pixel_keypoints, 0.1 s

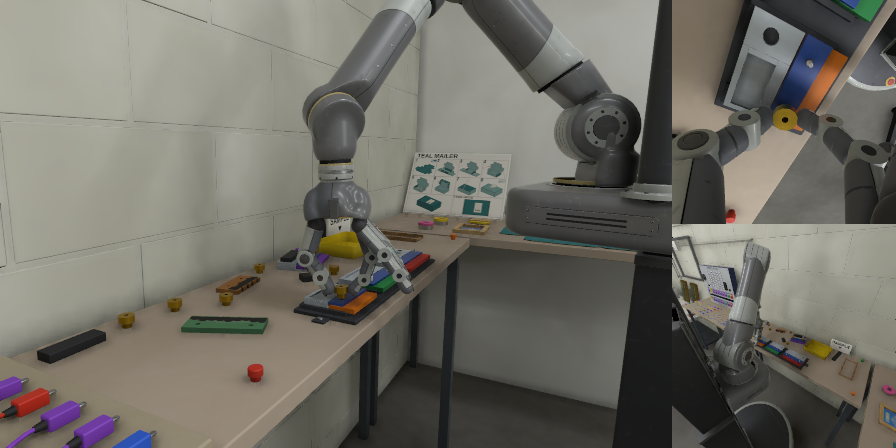R 8 100 776, 4 99 17, 100 -3 -9, 20, tips 0 -22 176, 30 110 168, 0 22 178, -30 110 168. Base. Camera 1085, 1 -99 -17

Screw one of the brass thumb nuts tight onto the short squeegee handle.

R501483500496586499511585501t500502499i500501499m500496498r500500500 B500500500
